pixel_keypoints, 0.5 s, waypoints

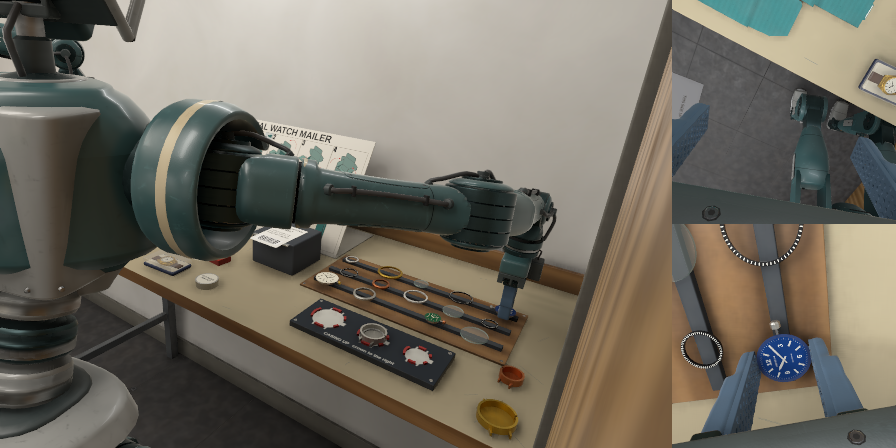R 334 163 897, -7 93 37, 47 -30 83, 39. L -536 -139 963, -7 93 37, 95 18 -27, 110. Base. Camera 486, 7 -93 -37

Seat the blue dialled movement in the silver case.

R664525470643615483660605460 B500500500
